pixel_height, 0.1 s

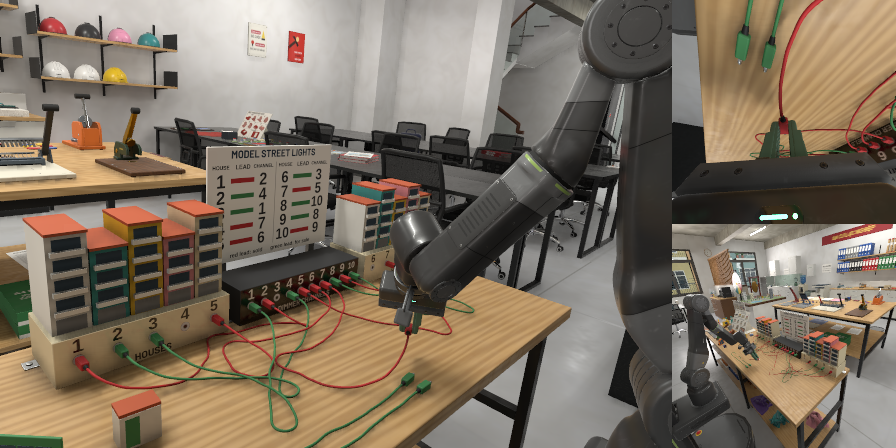R 167 392 776, 11 87 48, -97 0 23, 12. Base. Camera 466, 2 26 97, 100 -8 0

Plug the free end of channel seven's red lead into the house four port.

R383304104501481499488 B500500500
